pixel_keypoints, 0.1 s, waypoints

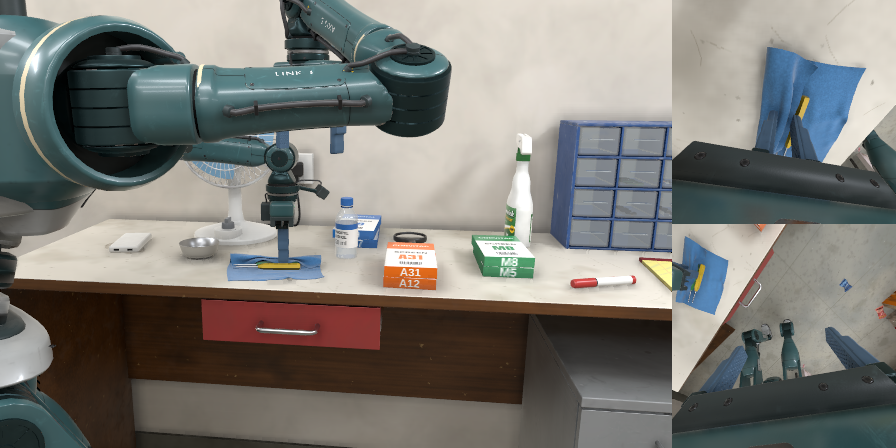R -42 -125 900, 0 98 22, 72 15 -67, 110. L -111 66 1243, 0 98 21, 4 21 -98, 19. Base. Camera 469, 1 -98 -22

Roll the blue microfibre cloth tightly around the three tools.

L446461500447547502447541497 B500500500
